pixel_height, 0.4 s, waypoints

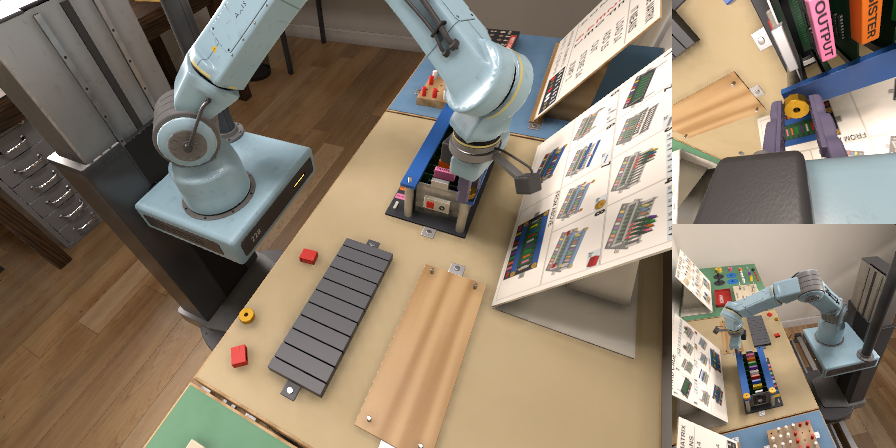R 158 455 432, 0 100 -1, 66 1 75, 25. Base. Camera 567, -9 76 65, 99 11 0

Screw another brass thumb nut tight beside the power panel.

R467194113500448501513 B500501500
